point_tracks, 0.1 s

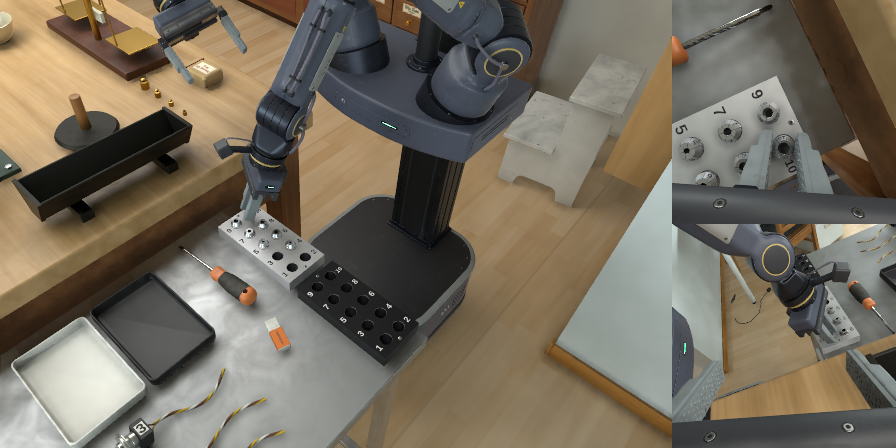R -230 -311 1005, 57 82 2, -79 56 -25, 110. L -173 -29 1043, -36 72 60, -31 -70 65, 20. Camera 787, 3 -69 -73
0: (177.8, 8.2, 1.003)
1: (242.7, 44.0, 1.021)
2: (184.8, 76.7, 0.988)
10: (264.0, 160.7, 0.971)
11: (245.4, 201.7, 1.056)
12: (249.4, 215.4, 1.030)

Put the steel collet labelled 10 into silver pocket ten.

0: (177.9, 8.2, 1.003)
1: (242.7, 44.1, 1.021)
2: (184.9, 76.7, 0.988)
10: (264.2, 162.1, 0.974)
11: (244.9, 200.3, 1.064)
12: (250.4, 219.2, 1.028)
